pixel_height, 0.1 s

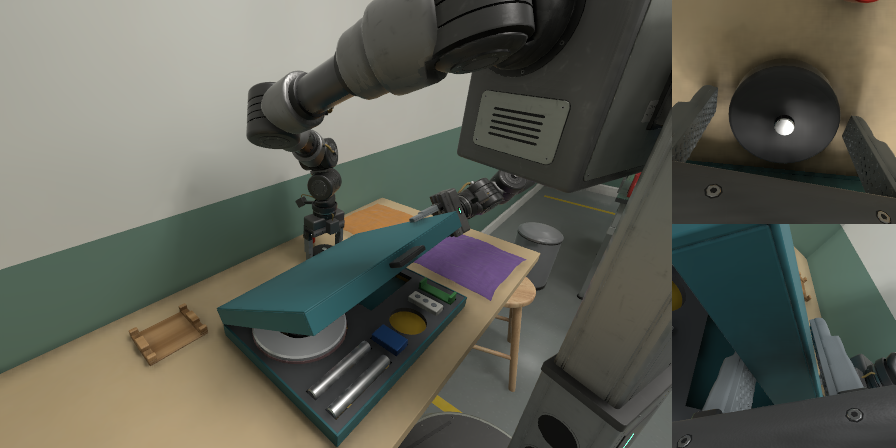R 204 376 697, -86 21 -47, -40 -85 35, 40. L -25 524 827, -1 100 0, 76 0 65, 96. Base. Camera 546, 1 47 88, 100 -2 0

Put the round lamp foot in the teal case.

R418227170500500500499 L323250021500500500492 B500500500
